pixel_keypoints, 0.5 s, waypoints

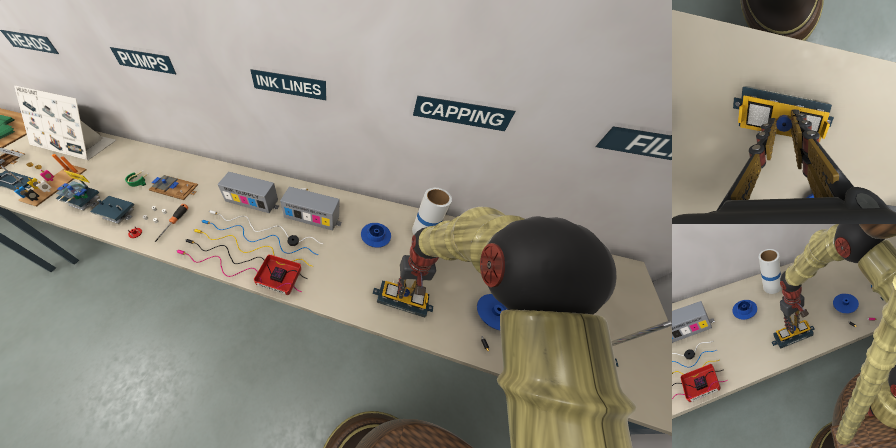R 237 222 919, 0 63 78, -100 -7 5, 23. Base. Camera 934, 0 -62 -78

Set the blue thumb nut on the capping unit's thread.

R577572501571604492567591511 B500500500
